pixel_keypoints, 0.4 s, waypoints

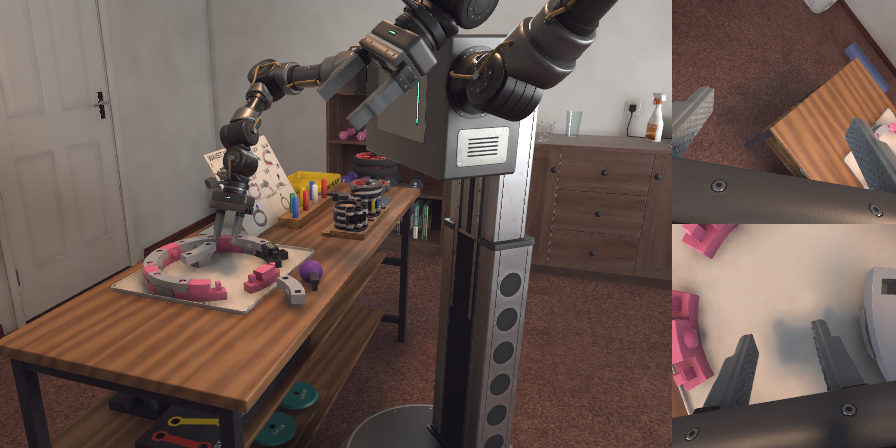R -295 37 1476, -18 98 -8, -89 -13 43, 46. L 8 -159 728, -74 67 10, -33 -48 81, 110. Base. Camera 597, 0 -95 -31

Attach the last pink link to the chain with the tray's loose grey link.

R372446537372511538354506536 L573224499 B500500500
